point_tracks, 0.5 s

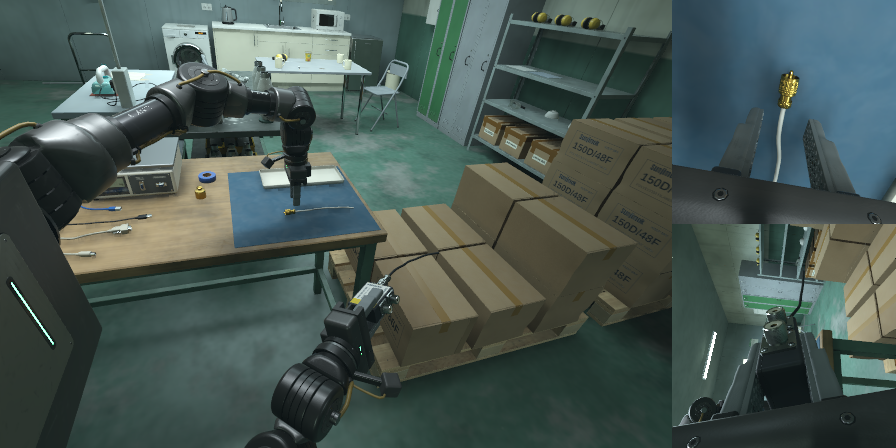R 73 141 584, 53 -44 73, 20 90 39, 30. L -126 -80 1013, -8 81 58, -28 -57 77, 36. Camera 587, 8 -81 -58
0: (341.4, 351.3, 0.496)
1: (373.9, 291.1, 0.574)
2: (378.2, 313.5, 0.593)
10: (294.3, 161.1, 0.943)
11: (292.4, 192.4, 1.034)
12: (295.8, 201.8, 0.991)

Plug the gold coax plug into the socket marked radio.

0: (341.6, 351.5, 0.496)
1: (375.4, 298.0, 0.579)
2: (377.2, 307.0, 0.587)
10: (294.7, 172.9, 0.967)
11: (292.6, 203.5, 1.053)
12: (295.9, 211.4, 1.017)
